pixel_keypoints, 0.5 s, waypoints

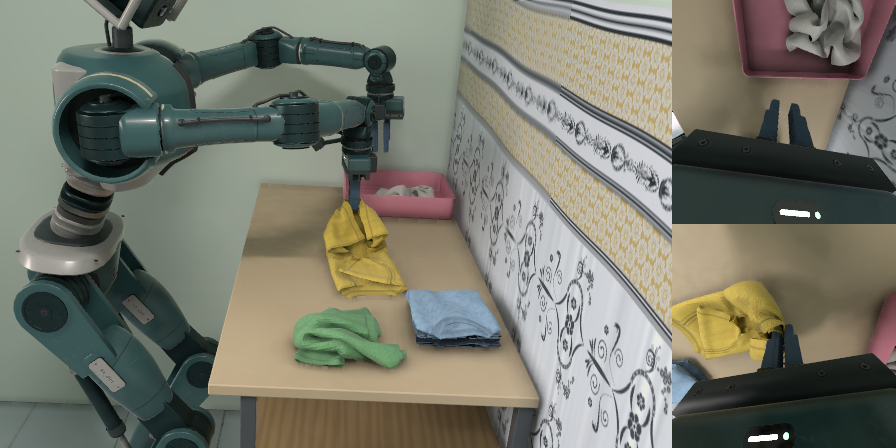R 39 -46 1594, -4 92 38, -12 -38 92, 4. L 109 -189 1747, 3 93 37, 99 4 -17, 15. Base. Camera 646, 6 -93 -37

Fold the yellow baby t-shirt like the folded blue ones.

R510408528511483531510479527 L546303511553375511539375511 B500500500
